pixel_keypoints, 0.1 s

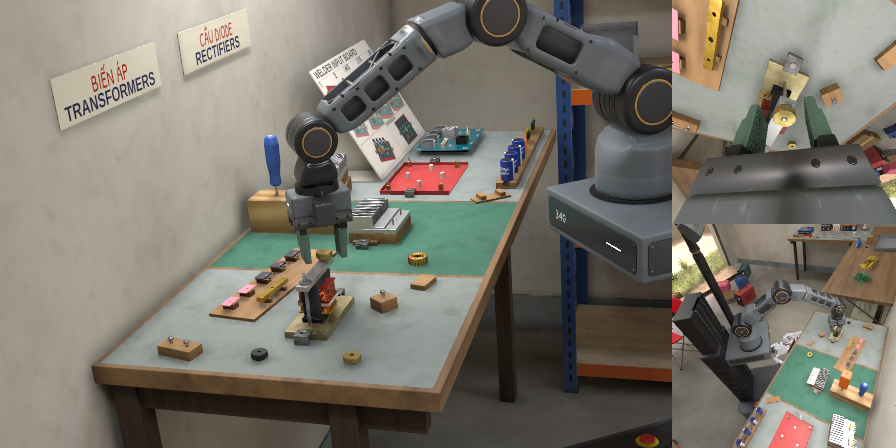R -20 42 1509, 9 94 34, 97 -17 20, 48. Base. Camera 644, -10 -94 -33

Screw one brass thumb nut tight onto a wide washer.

R479432500477543496496532503 B500500500
